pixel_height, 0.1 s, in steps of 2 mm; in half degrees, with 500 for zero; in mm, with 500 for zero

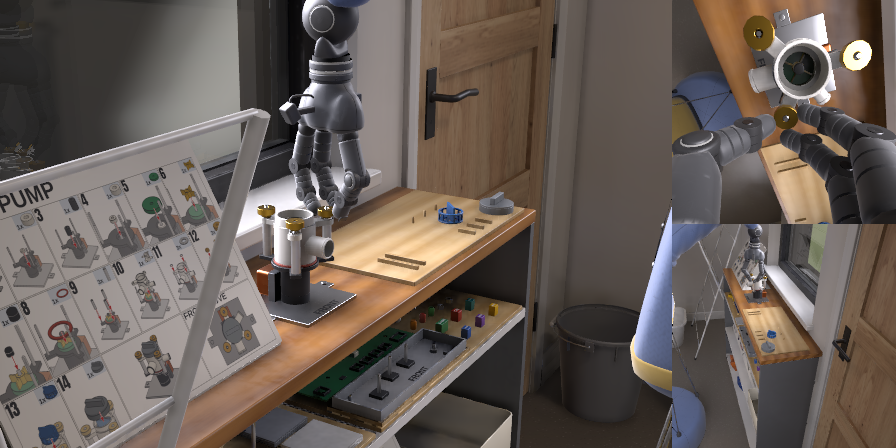R -5 421 1364, 1 100 0, -62 0 79, 12, tips 0 -20 176, 15 22 178, -15 7 177. Camera 1427, 0 32 95, 100 0 0

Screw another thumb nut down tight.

R331202503500500500488t500530485i500474490m500480489
